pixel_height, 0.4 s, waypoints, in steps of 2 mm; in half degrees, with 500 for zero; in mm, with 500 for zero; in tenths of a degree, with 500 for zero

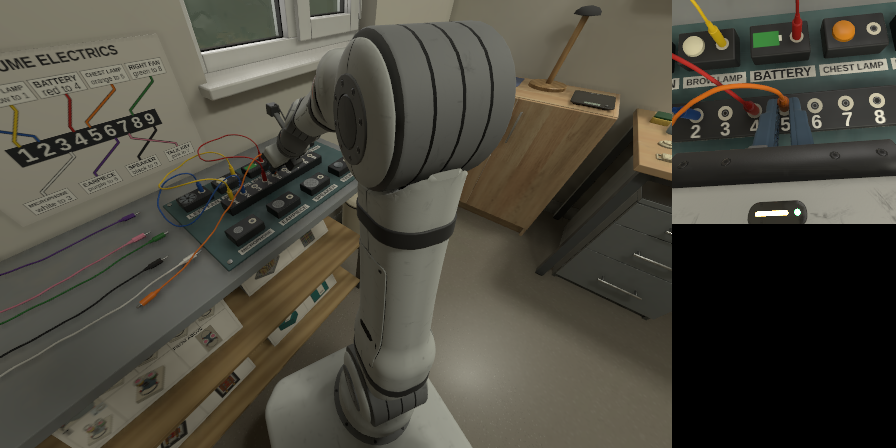R -171 381 596, -49 76 42, 65 0 76, 10. Base. Camera 1245, 0 71 70, 100 0 0

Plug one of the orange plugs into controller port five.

R275170427498500498490 B500500500
